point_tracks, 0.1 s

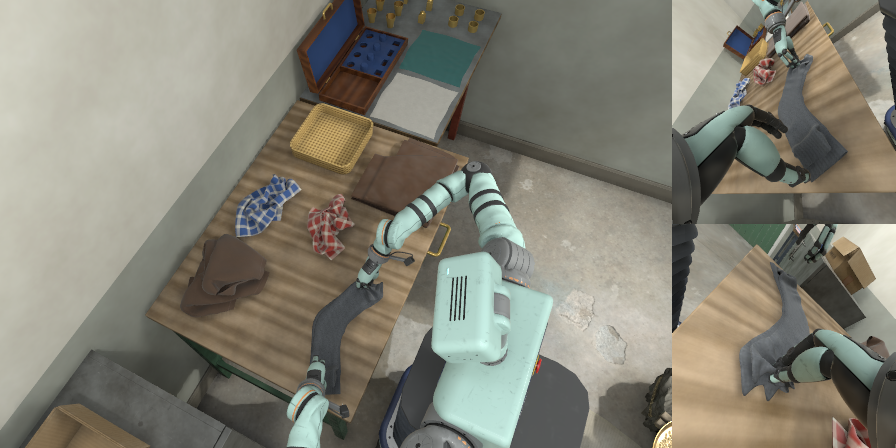R 94 182 1430, 4 51 86, -75 59 -31, 0, tips 13 32 106, 18 43 106, 5 45 107. L -39 397 1226, 5 50 86, 2 86 -50, 58, tips 13 -4 105, 17 -75 106, 4 -75 105. Base. Camera 2148, -5 -50 -86
0: (367.2, 266.9, 1.327)
1: (369.1, 282.1, 1.433)
2: (364.2, 286.4, 1.427)
3: (0.013, 0.032, 0.106)
4: (0.018, 0.043, 0.106)
5: (0.005, 0.045, 0.107)
10: (315.4, 367.8, 1.123)
11: (319.6, 395.4, 1.207)
12: (319.5, 363.7, 1.246)
13: (0.013, -0.004, 0.105)
14: (0.017, -0.075, 0.106)
15: (0.004, -0.075, 0.105)
base: (0.000, 0.000, 0.000)

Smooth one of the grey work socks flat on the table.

0: (364.4, 267.5, 1.318)
1: (368.3, 281.6, 1.425)
2: (363.4, 285.9, 1.420)
3: (0.018, 0.073, 0.085)
4: (0.015, 0.018, 0.092)
5: (0.004, 0.030, 0.098)
10: (315.4, 367.9, 1.123)
11: (319.5, 395.3, 1.207)
12: (319.5, 363.9, 1.246)
14: (0.018, -0.074, 0.106)
